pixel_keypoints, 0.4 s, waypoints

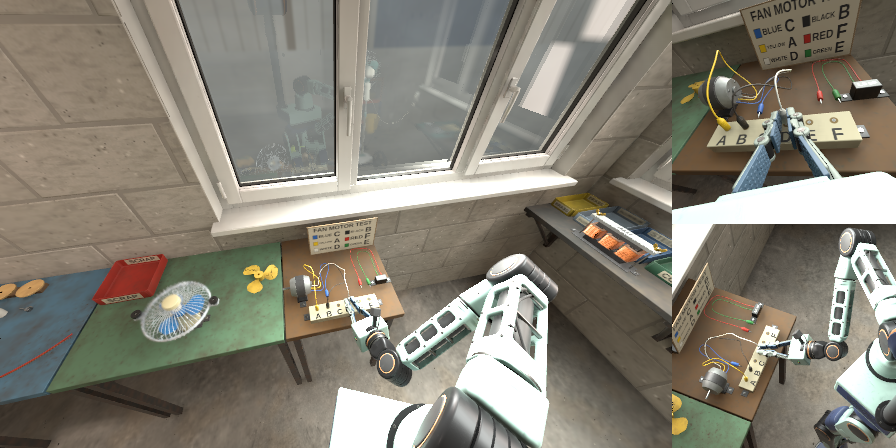R 54 288 816, -33 -26 91, 93 -28 26, 12. Base. Camera 1582, 0 -73 -68

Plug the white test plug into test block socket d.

R528651509512621511517618507 B500500500
